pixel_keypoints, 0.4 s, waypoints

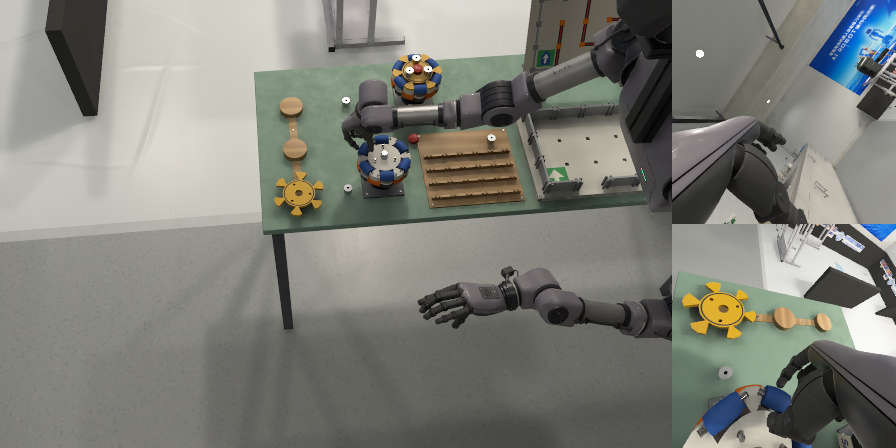R 77 -219 2027, 35 63 70, -73 -28 62, 19, tips 15 22 124, 22 69 125, 5 43 70, -12 42 60, -27 38 55. L 230 199 1585, -70 59 39, 69 43 58, 96, tips 15 12 123, 26 -105 124, 5 -106 125, -16 -106 122, -40 -102 103. Base. Camera 2556, 1 -51 -86

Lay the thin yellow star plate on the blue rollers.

R524324472536374482519362481t500489500i501513500m500501503r500499505l500500503 L646588500 B500500500
